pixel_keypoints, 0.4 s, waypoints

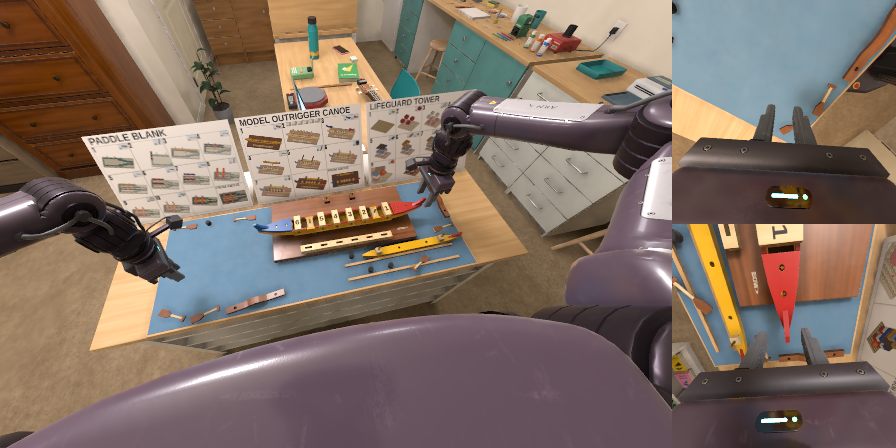R 283 -87 717, 0 54 84, -19 -83 53, 46. L -416 125 582, 0 54 84, 66 63 -41, 24. Base. Camera 684, 0 -54 -84

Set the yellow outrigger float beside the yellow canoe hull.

R608456464597507467588481469 L307540499 B500500500
